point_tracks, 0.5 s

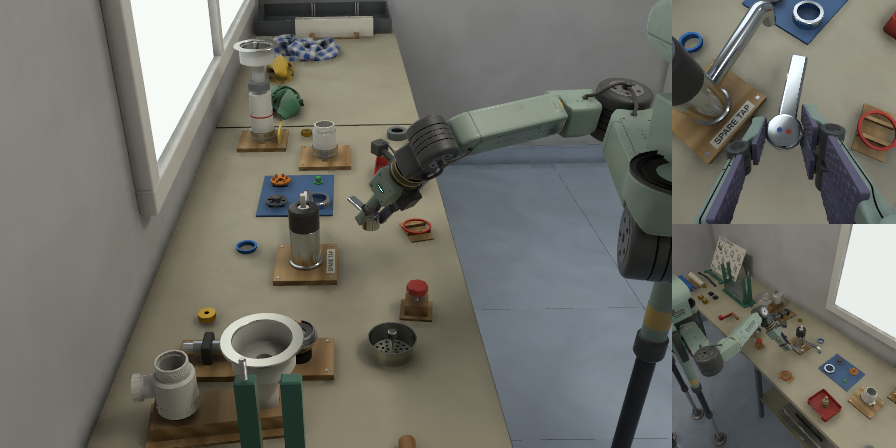R 68 -20 1304, -35 45 82, 80 -32 52, 32. Base. Camera 738, -2 -87 -50
0: (397.9, 180.6, 1.206)
1: (360.0, 216.5, 1.291)
2: (381.2, 208.0, 1.318)
base: (0.000, 0.000, 0.000)

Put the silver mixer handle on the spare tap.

0: (342.0, 136.8, 1.135)
1: (318.8, 172.1, 1.238)
2: (340.2, 168.7, 1.249)
